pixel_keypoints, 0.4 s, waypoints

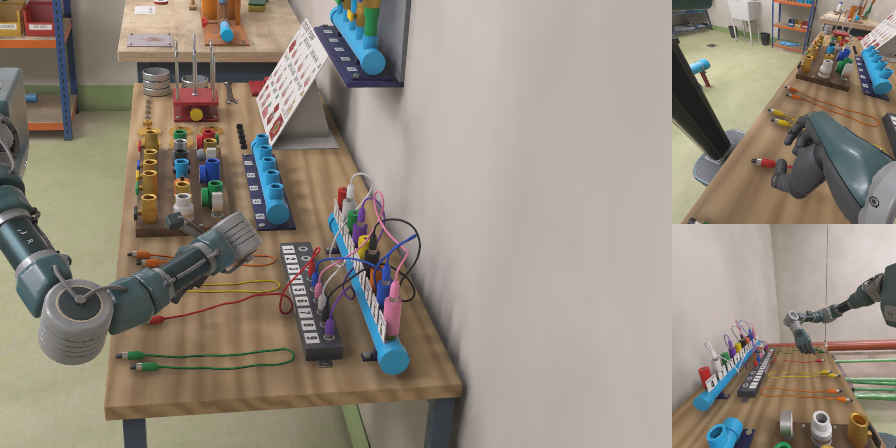R -308 129 1641, -53 80 26, -22 -43 87, 12, tips 17 28 107, 17 66 108, 7 43 74, -10 40 66, -21 39 60. Base. Camera 915, 5 -90 -44

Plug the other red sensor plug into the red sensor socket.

R348568515320655510316642509t500499500i500500500m500501499r500500500l500500500 B500500500
